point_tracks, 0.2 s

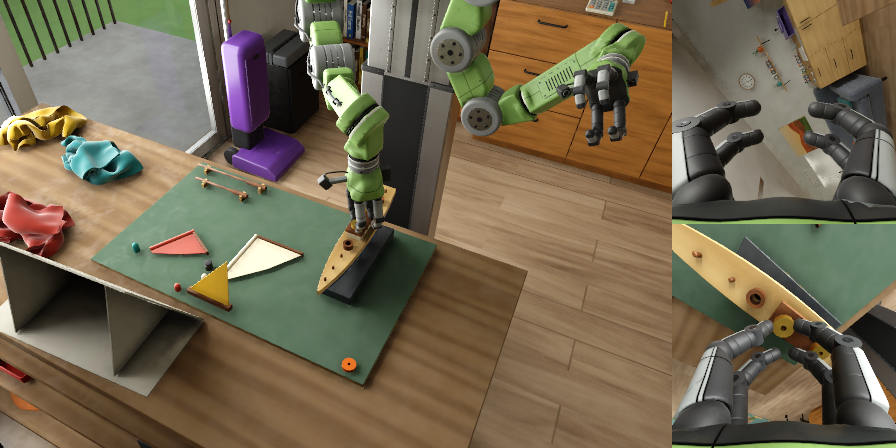R 61 -8 1140, 5 71 70, -21 -68 70, 20, tips 18 -18 147, 18 18 146, -18 12 145, -18 -12 145. L 440 -175 912, -45 68 -58, 47 73 49, 46, tips 18 31 131, 18 -31 131, -18 -31 131, -18 31 131. Base. Camera 935, 1 -72 -69
0: (363.0, 175.7, 1.055)
1: (366.3, 225.8, 1.126)
2: (361.5, 213.1, 1.153)
3: (0.018, -0.018, 0.147)
4: (0.018, 0.018, 0.146)
5: (-0.018, 0.012, 0.145)
6: (-0.018, -0.012, 0.145)
10: (606.3, 82.5, 0.982)
11: (599.3, 135.6, 0.928)
12: (590.1, 103.3, 0.896)
13: (0.018, 0.031, 0.131)
14: (0.018, -0.031, 0.131)
15: (-0.018, -0.031, 0.131)
16: (-0.018, 0.031, 0.131)
base: (0.000, 0.000, 0.000)

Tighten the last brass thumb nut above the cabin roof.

0: (363.1, 176.6, 1.053)
1: (363.3, 225.7, 1.125)
2: (364.8, 217.5, 1.143)
3: (0.018, -0.016, 0.146)
4: (0.018, 0.016, 0.145)
5: (-0.018, 0.016, 0.146)
6: (-0.018, -0.016, 0.146)
10: (606.3, 82.6, 0.981)
11: (599.3, 135.7, 0.928)
12: (590.1, 103.3, 0.896)
15: (-0.018, -0.030, 0.131)
